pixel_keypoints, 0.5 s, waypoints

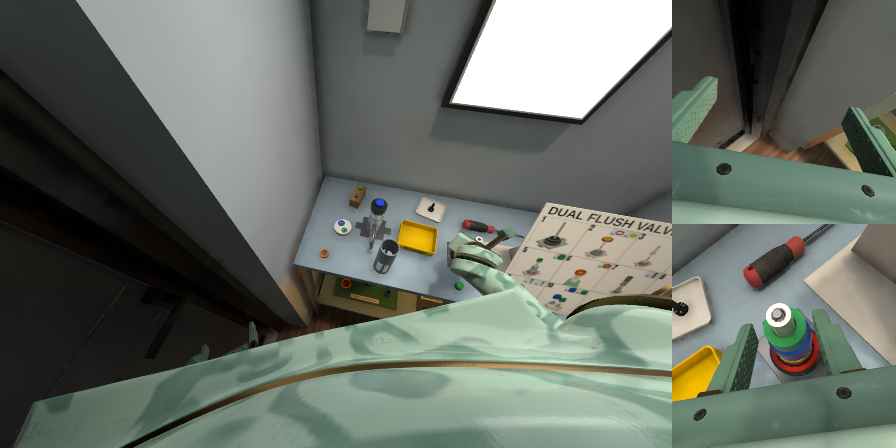R 397 58 644, 53 -13 84, 73 58 -37, 49. L -275 297 579, -36 -26 90, 89 -38 25, 110. Base. Camera 671, 0 -54 -84

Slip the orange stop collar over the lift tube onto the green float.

R604622368583572393607581417 L389731499 B500500500
